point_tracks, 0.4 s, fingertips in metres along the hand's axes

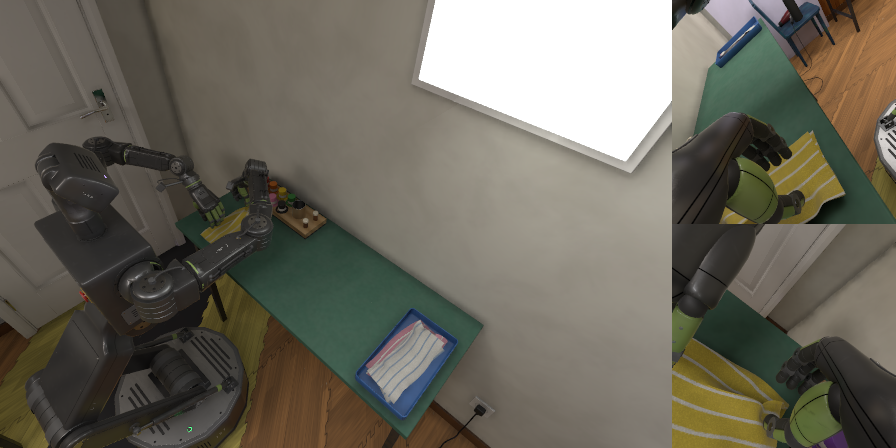R -371 -92 1448, -2 72 70, -75 -47 47, 37, tips 15 21 124, 21 72 125, 4 73 125, -12 73 122, -28 75 109. L -472 -9 1362, 0 72 70, -76 -45 47, 37, tips 15 -21 124, 21 -72 125, 4 -73 125, -12 -73 122, -28 -75 109. Base. Camera 1076, 5 -69 -72
0: (236.2, 175.2, 1.364)
1: (245.9, 202.9, 1.434)
2: (236.8, 196.6, 1.461)
3 thumb: (0.015, 0.021, 0.124)
4 index: (0.021, 0.072, 0.125)
5 middle: (0.004, 0.073, 0.125)
6 ring: (-0.012, 0.073, 0.122)
7 little: (-0.028, 0.075, 0.109)
10: (199.8, 195.6, 1.279)
11: (203.6, 217.1, 1.375)
12: (212.7, 223.9, 1.349)
13 thumb: (0.015, -0.021, 0.124)
14 index: (0.021, -0.072, 0.125)
15 middle: (0.004, -0.073, 0.125)
16 ring: (-0.012, -0.073, 0.122)
17 little: (-0.028, -0.075, 0.109)
base: (0.000, 0.000, 0.000)

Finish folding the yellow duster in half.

0: (233.8, 175.4, 1.376)
1: (243.5, 202.9, 1.447)
2: (234.6, 196.5, 1.473)
5 middle: (0.005, 0.073, 0.126)
7 little: (-0.028, 0.074, 0.109)
10: (197.9, 195.5, 1.293)
11: (201.7, 216.7, 1.389)
12: (210.6, 223.6, 1.363)
14 index: (0.021, -0.073, 0.125)
15 middle: (0.004, -0.073, 0.126)
